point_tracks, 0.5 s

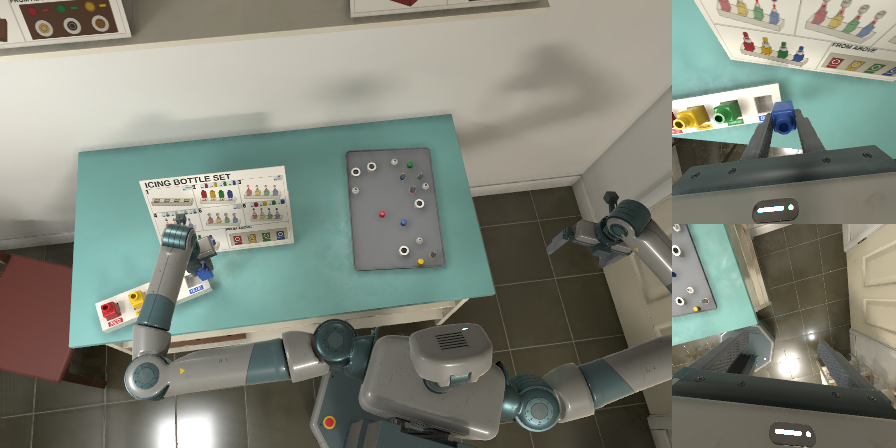R 643 84 1420, -2 37 93, 96 25 -8, 128. L -399 133 1584, -1 37 93, 92 -36 15, 39. Base. Camera 1659, 2 -36 -93
0: (597.3, 239.5, 1.308)
1: (548.2, 247.4, 1.425)
2: (603.5, 261.8, 1.414)
10: (191.5, 255.2, 1.473)
11: (210.7, 264.1, 1.589)
12: (191.7, 271.5, 1.580)
base: (0.000, 0.000, 0.000)

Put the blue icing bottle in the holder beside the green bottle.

10: (174.7, 258.9, 1.479)
11: (188.4, 269.9, 1.592)
12: (181.9, 272.5, 1.589)
